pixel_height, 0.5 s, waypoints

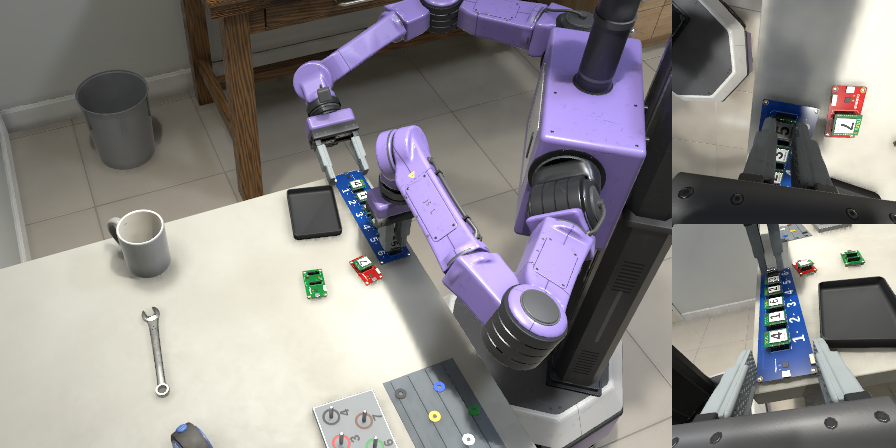R 37 1015 1054, 33 40 -86, -93 0 -36, 59. L 116 999 864, -1 100 1, -93 0 -37, 19. Camera 1033, 1 74 67, 100 -1 0

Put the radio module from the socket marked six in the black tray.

R346171018501500500490 L392234047499500500481
